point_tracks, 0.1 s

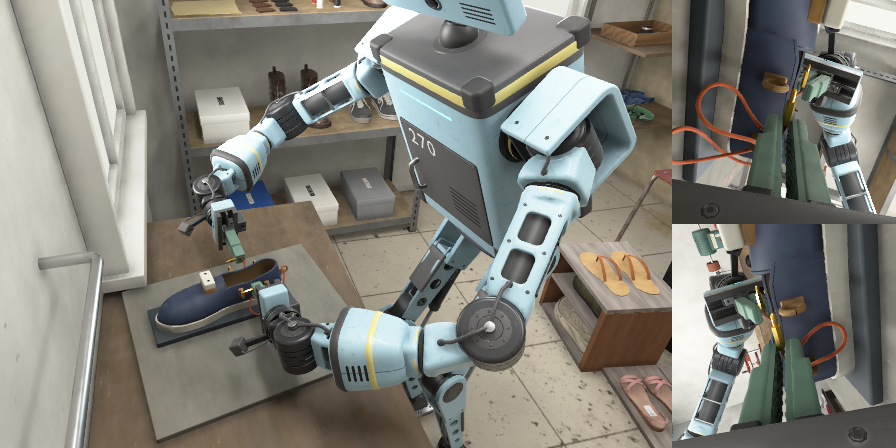R -210 68 1125, 44 68 -59, -12 70 71, 5. L -154 132 1032, -44 -33 84, -8 -91 -40, 5. Base. Camera 784, 2 -83 -56
0: (220.7, 217.2, 1.196)
1: (238.0, 250.5, 1.117)
2: (238.1, 258.0, 1.134)
10: (278.2, 318.8, 0.932)
11: (256.4, 283.9, 1.027)
12: (258.1, 294.9, 1.037)
base: (0.000, 0.000, 0.000)

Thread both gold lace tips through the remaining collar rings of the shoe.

0: (223.2, 218.6, 1.199)
1: (240.6, 252.7, 1.121)
2: (240.7, 258.7, 1.135)
10: (279.4, 318.5, 0.935)
11: (257.7, 285.0, 1.031)
12: (259.1, 293.7, 1.039)
